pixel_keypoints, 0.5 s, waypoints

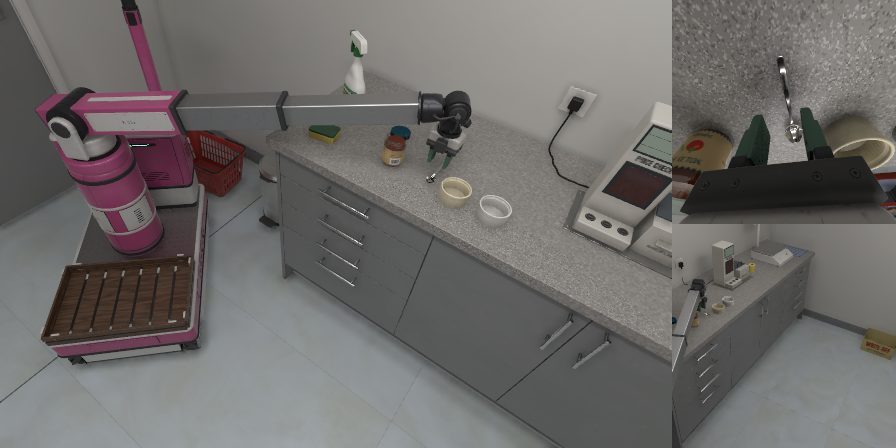R 321 -200 1202, -7 66 75, 82 47 -34, 40. Camera 796, 7 -66 -75

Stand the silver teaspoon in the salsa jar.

R618348513598391512615403512
